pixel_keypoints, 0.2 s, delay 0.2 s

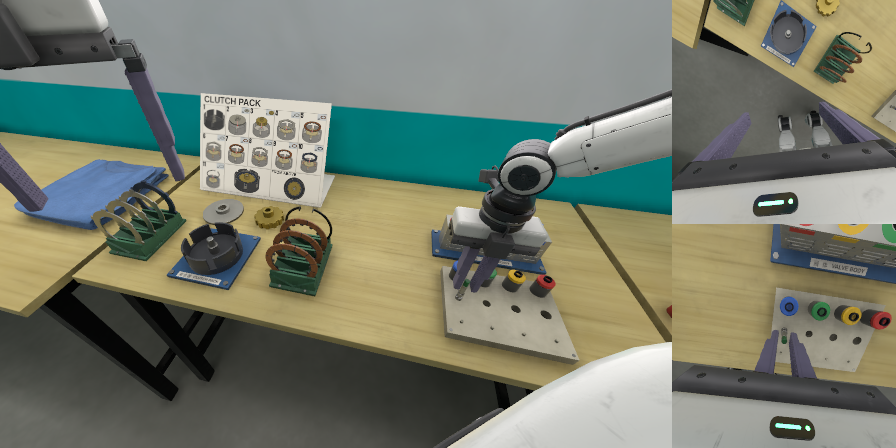R 259 117 536, 0 75 66, 97 15 -17, 21. L -258 -49 307, 0 75 67, 91 -28 32, 128. Base. Camera 517, 0 -75 -66

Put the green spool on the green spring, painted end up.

R651522500622584498635588502 L196254501 B500500500
